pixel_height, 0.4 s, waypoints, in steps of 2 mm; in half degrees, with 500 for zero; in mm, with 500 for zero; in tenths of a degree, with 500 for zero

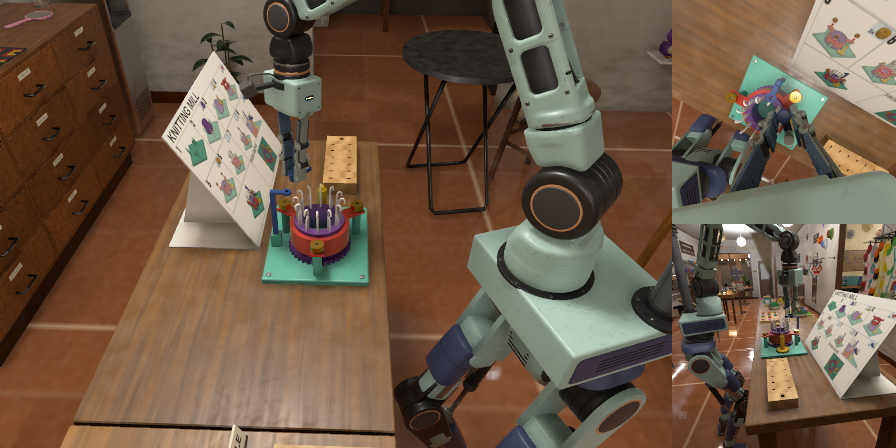R -78 534 832, -2 99 -10, -66 6 74, 23. Base. Camera 1573, 0 63 78, 100 0 0

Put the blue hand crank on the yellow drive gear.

R315162510491428510477
